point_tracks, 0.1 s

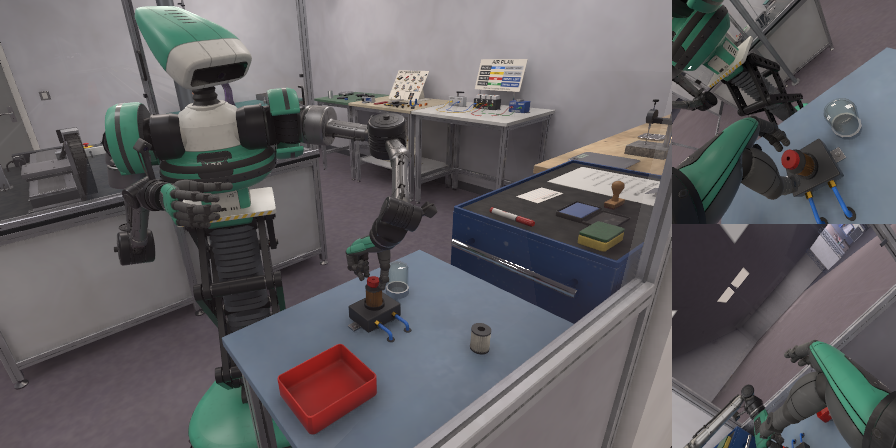R -224 -59 798, 100 -5 2, 4 33 -94, 96, tips 15 -12 123, 21 106 124, 4 106 125, -13 107 122, -28 104 102. L 83 124 933, 6 91 41, 60 29 -75, 45, tips 15 -16 125, 23 -77 126, 6 -76 126, -10 -41 66, -22 -39 60. Base. Camera 611, -7 -91 -41
0: (157.2, 195.6, 0.795)
1: (225.8, 185.5, 0.853)
2: (212.2, 201.2, 0.743)
3: (0.015, -0.012, 0.123)
4: (0.021, 0.106, 0.124)
5: (0.004, 0.106, 0.125)
6: (-0.013, 0.107, 0.122)
7: (-0.028, 0.104, 0.102)
10: (370.0, 229.8, 0.885)
11: (381.3, 283.3, 0.909)
12: (362.3, 272.1, 0.958)
13: (0.015, -0.016, 0.125)
14: (0.023, -0.077, 0.126)
15: (0.006, -0.076, 0.126)
16: (-0.010, -0.041, 0.066)
17: (-0.022, -0.039, 0.060)
base: (0.000, 0.000, 0.000)

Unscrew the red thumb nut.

0: (157.1, 195.4, 0.795)
1: (225.8, 185.3, 0.853)
2: (212.1, 201.0, 0.743)
10: (370.2, 232.0, 0.887)
11: (380.3, 285.2, 0.912)
12: (363.5, 274.2, 0.959)
13: (0.015, -0.017, 0.125)
14: (0.023, -0.075, 0.126)
15: (0.006, -0.076, 0.125)
16: (-0.010, -0.040, 0.066)
17: (-0.021, -0.039, 0.059)
